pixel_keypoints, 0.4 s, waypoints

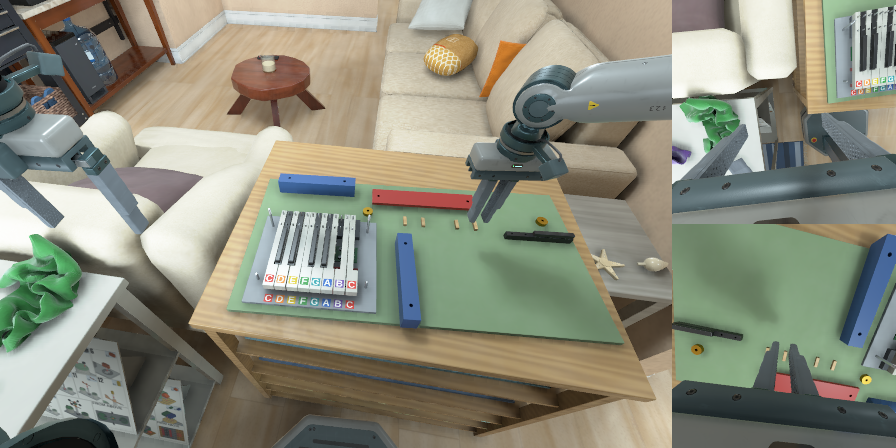R 303 -19 640, 0 64 77, -100 -2 1, 18. L -366 -6 461, 0 64 77, 100 7 -6, 128. Base. Camera 587, 0 -64 -77

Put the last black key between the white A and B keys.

R723426514698498496684481528 L200397501306498501214488500 B500500500
